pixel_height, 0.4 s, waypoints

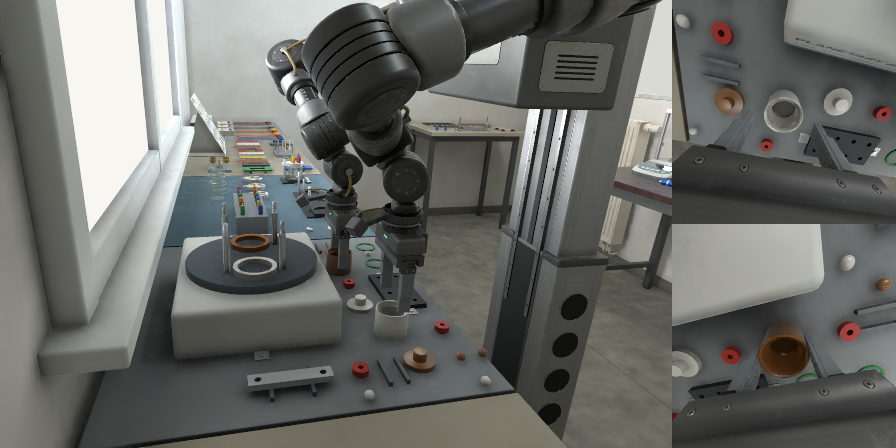R 23 420 975, 0 100 -1, -23 1 97, 59. L 117 376 727, 0 100 0, -23 0 97, 78. Base. Camera 454, 1 33 94, 100 -4 0

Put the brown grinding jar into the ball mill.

R328197178500500500481 L394292078 B500500500
